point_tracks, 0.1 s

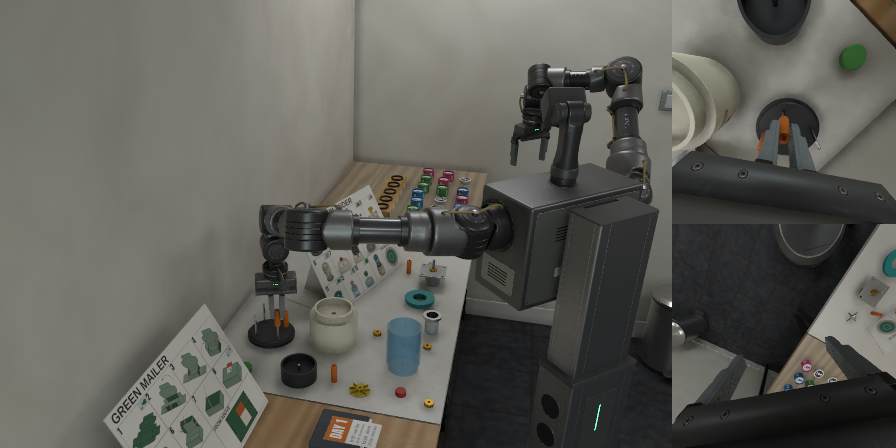R 631 -214 2175, 0 91 42, -89 19 -41, 110. L -163 248 1832, 0 91 41, -99 5 -10, 14. Base. Camera 1092, 0 -91 -42
0: (531.5, 122.6, 2.125)
1: (542.0, 155.2, 2.201)
2: (511.4, 161.0, 2.148)
10: (274.5, 274.4, 1.783)
11: (270.0, 312.8, 1.830)
12: (282.2, 312.0, 1.834)
base: (0.000, 0.000, 0.000)

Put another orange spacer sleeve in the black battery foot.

0: (531.5, 122.6, 2.125)
1: (542.1, 155.2, 2.201)
2: (511.5, 161.0, 2.148)
10: (274.6, 278.3, 1.788)
11: (272.6, 316.4, 1.836)
12: (279.8, 315.9, 1.838)
